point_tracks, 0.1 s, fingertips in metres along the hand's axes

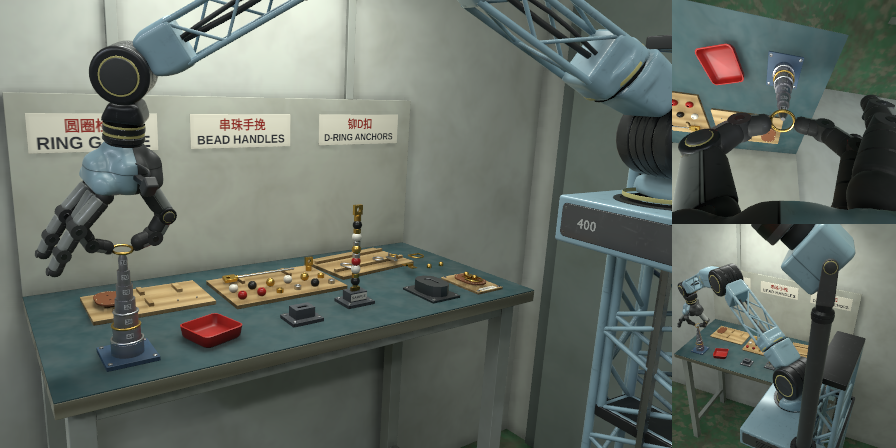R -341 39 919, -16 92 37, -78 11 -62, 27, tips 0 -28 158, 30 106 171, 0 23 160, -30 106 170. Base. Camera 1257, 3 -97 -22
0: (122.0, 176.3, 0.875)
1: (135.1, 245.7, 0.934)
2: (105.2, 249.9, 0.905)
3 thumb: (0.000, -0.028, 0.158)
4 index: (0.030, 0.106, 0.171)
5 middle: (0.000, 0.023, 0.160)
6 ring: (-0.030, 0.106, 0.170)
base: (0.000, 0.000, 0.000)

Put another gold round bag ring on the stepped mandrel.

0: (122.2, 193.2, 0.881)
1: (131.4, 262.1, 0.934)
2: (110.9, 265.5, 0.914)
3 thumb: (0.000, -0.026, 0.157)
4 index: (0.030, 0.106, 0.170)
5 middle: (0.000, 0.019, 0.159)
6 ring: (-0.030, 0.107, 0.170)
